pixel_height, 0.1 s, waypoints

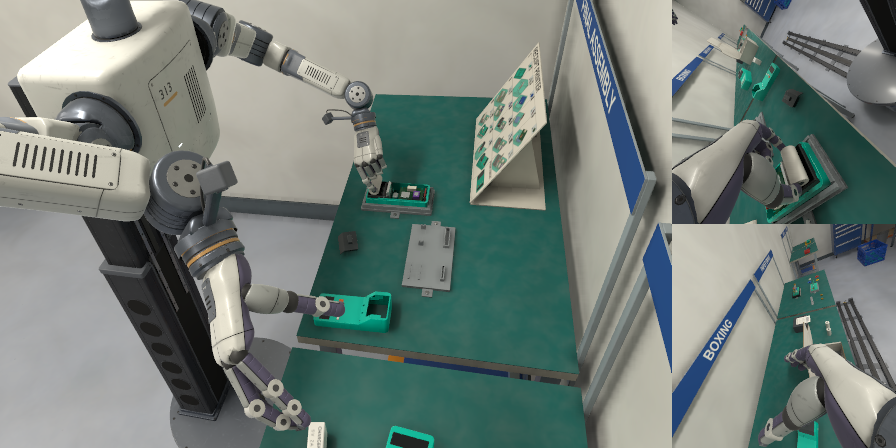R -62 459 299, 81 56 -15, -33 23 -92, 96, tips 15 -12 123, 21 106 124, 4 106 125, -13 107 122, -28 104 102. L 24 889 1132, 33 94 -7, 22 0 98, 35, tips 15 -13 124, 15 -80 125, 7 -45 64, -10 -43 58, -22 -41 52. Camera 961, -6 68 73, 100 9 0

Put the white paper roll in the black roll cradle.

R315360502 L374180066500500500485t501491499i501510499m500500499r500500499l500499499
